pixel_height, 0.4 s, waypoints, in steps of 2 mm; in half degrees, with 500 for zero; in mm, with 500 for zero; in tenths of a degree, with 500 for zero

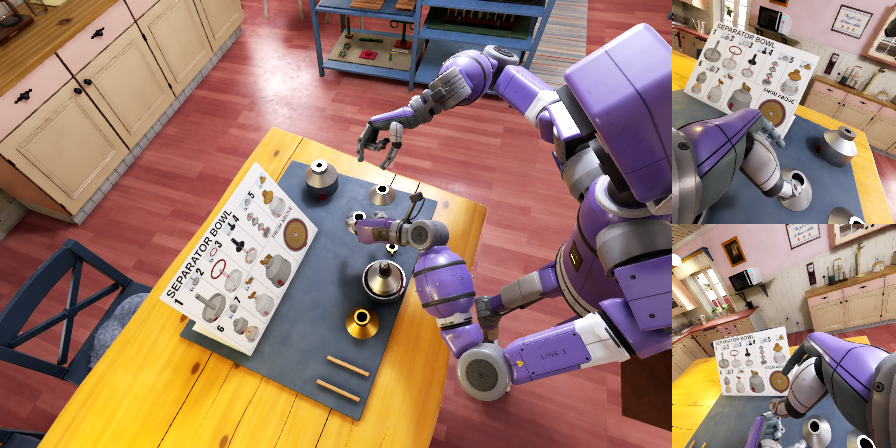R 31 647 592, -38 62 -69, -87 0 48, 26, tips 15 18 124, 15 75 126, 7 44 74, -10 40 66. L 7 833 560, -17 64 75, 97 0 23, 37, tips 15 -11 124, 15 -83 126, 6 -44 74, -10 -40 66. Base. Camera 1874, -7 84 55, 100 8 0

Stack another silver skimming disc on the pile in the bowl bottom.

R371159613500500500501t500500500m500500499r500500499 L362218505500493500501t500500500i500500500m500500500r500500500
